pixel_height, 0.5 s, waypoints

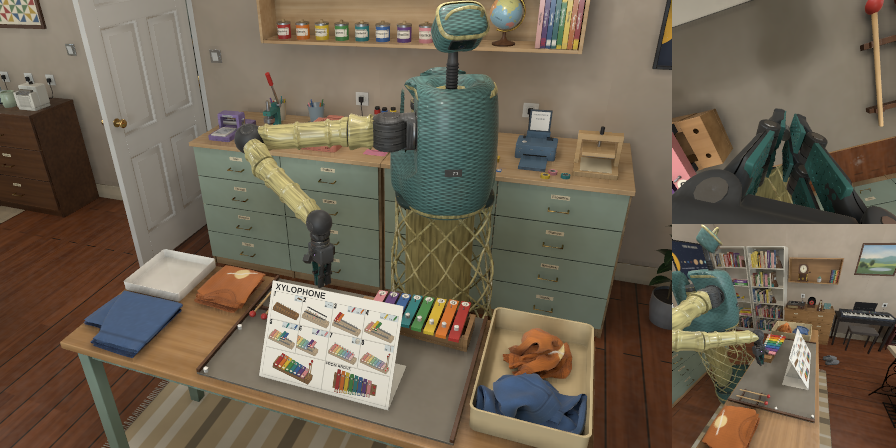R -101 1127 1657, -1 100 0, -58 -1 82, 9. Base. Camera 1266, -2 48 88, 100 5 0

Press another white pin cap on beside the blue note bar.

R374293145499472500491 B500500500
